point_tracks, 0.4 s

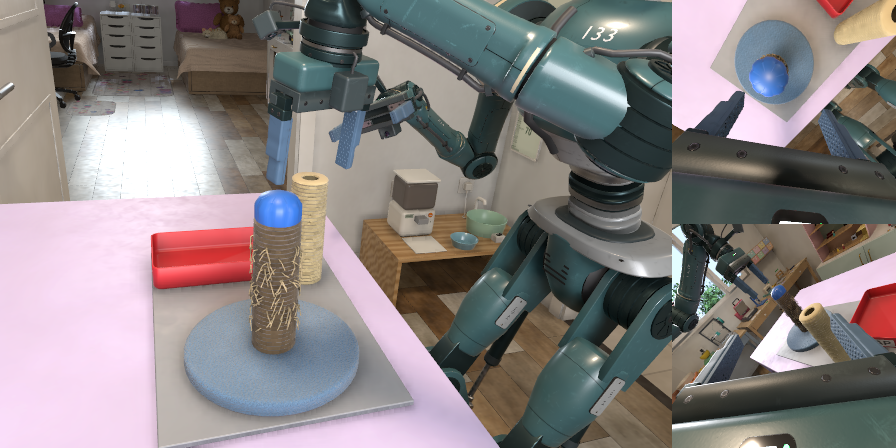R 49 -168 913, -42 40 -81, -84 17 52, 110. L -27 -68 605, -17 86 49, 71 -23 66, 94. Base. Camera 466, 8 -91 -41
0: (387.7, 108.7, 1.011)
1: (397.7, 114.2, 0.879)
2: (332.1, 134.6, 0.947)
10: (329.1, 56.0, 0.546)
11: (346.6, 155.1, 0.642)
12: (271.8, 171.2, 0.567)
base: (0.000, 0.000, 0.000)

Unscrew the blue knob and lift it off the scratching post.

0: (387.7, 108.7, 1.011)
1: (397.7, 114.3, 0.879)
2: (332.2, 134.7, 0.947)
10: (292.1, 66.5, 0.560)
11: (327.0, 167.9, 0.641)
12: (244.6, 181.8, 0.578)
